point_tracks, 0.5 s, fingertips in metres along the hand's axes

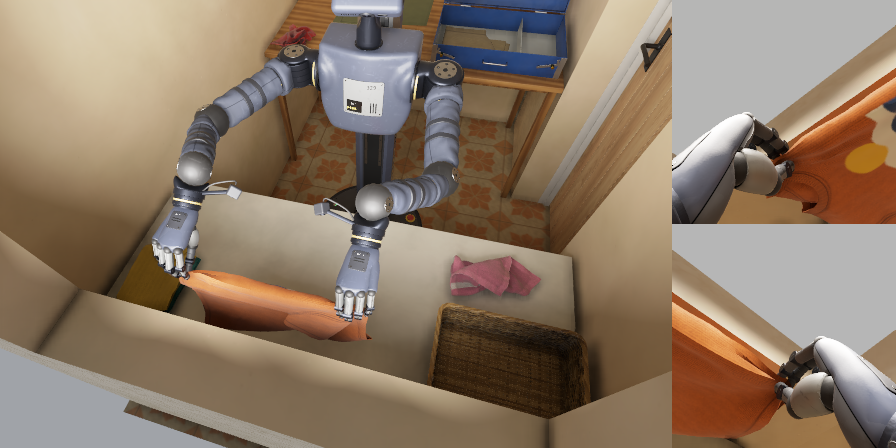R -326 100 868, -5 82 57, -28 53 -80, 0, tips 17 47 120, 21 61 126, 4 57 124, -13 54 122, -27 56 109. L 21 171 795, -5 82 57, 28 -54 80, 0, tips 16 -45 122, 20 -60 125, 4 -57 125, -12 -53 122, -28 -55 109. Base. Camera 1110, -6 -56 -82
0: (177.2, 223.6, 0.800)
1: (189.4, 265.6, 0.876)
2: (184.1, 271.3, 0.860)
3 thumb: (0.017, 0.047, 0.120)
4 index: (0.021, 0.061, 0.126)
5 middle: (0.004, 0.057, 0.124)
6 ring: (-0.013, 0.054, 0.122)
7 little: (-0.027, 0.056, 0.109)
10: (349.6, 262.2, 0.727)
11: (346.6, 304.2, 0.803)
12: (344.0, 311.2, 0.787)
13 thumb: (0.016, -0.045, 0.122)
14 index: (0.020, -0.060, 0.125)
15 middle: (0.004, -0.057, 0.125)
16 ring: (-0.012, -0.053, 0.122)
17 little: (-0.028, -0.055, 0.109)
base: (0.000, 0.000, 0.000)

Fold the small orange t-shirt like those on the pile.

0: (185.0, 215.1, 0.821)
1: (196.2, 256.9, 0.896)
2: (191.2, 262.3, 0.881)
3 thumb: (0.019, 0.068, 0.109)
4 index: (0.020, 0.042, 0.118)
5 middle: (0.005, 0.050, 0.121)
6 ring: (-0.013, 0.055, 0.122)
10: (353.5, 251.8, 0.747)
11: (350.2, 293.7, 0.824)
12: (347.8, 300.3, 0.808)
13 thumb: (0.019, -0.068, 0.109)
14 index: (0.020, -0.041, 0.118)
15 middle: (0.004, -0.049, 0.121)
